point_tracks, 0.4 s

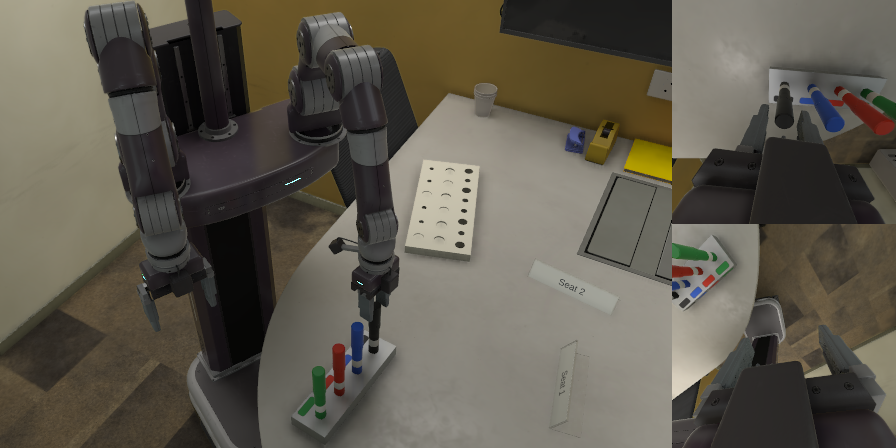R -270 150 1156, 1 75 66, -84 36 -40, 94. L 79 170 1353, 2 76 65, -65 50 -57, 43. Base. Camera 1184, -1 -76 -65
0: (169.7, 259.3, 1.077)
1: (211.6, 295.1, 1.179)
2: (150.9, 321.9, 1.133)
10: (374.9, 263.8, 1.275)
11: (363.9, 314.5, 1.335)
12: (382.8, 297.2, 1.370)
base: (0.000, 0.000, 0.000)

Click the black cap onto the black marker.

0: (169.6, 258.9, 1.078)
1: (211.4, 294.9, 1.179)
2: (150.8, 321.6, 1.134)
10: (374.8, 262.6, 1.272)
11: (364.0, 313.5, 1.332)
12: (382.8, 296.1, 1.368)
